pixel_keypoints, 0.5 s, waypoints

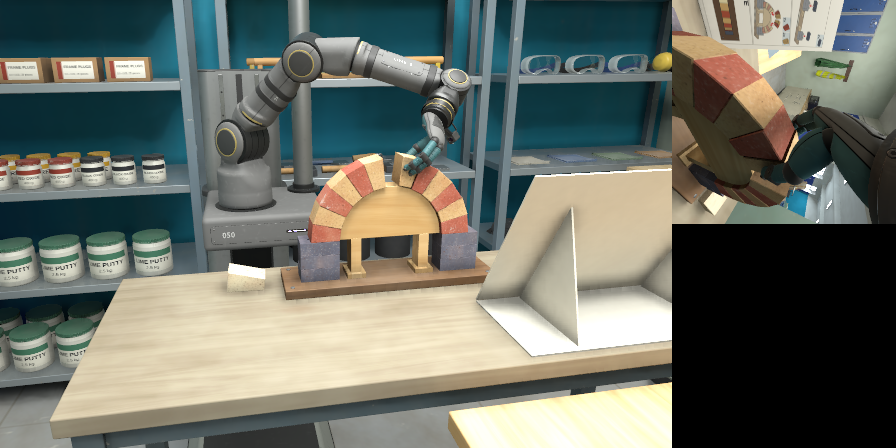R 135 -109 991, -72 70 6, 21 29 -93, 44, tips 12 9 104, 17 66 105, 3 66 105. Base. Camera 423, -1 -95 -30

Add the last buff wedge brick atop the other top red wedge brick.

R615349501565410498575419504t500499500i500501500m500501500 B500500500
